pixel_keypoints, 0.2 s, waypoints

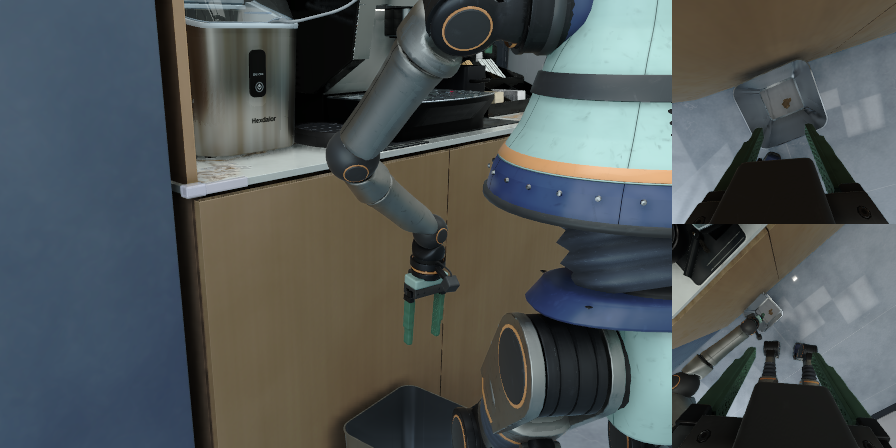R 328 -328 1150, 1 96 28, 100 -1 -1, 80. L 178 227 1288, -2 93 36, 86 -17 48, 60. Camera 1079, -1 -96 -28

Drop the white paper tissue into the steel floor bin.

R680137500 L589575492600647493569661492
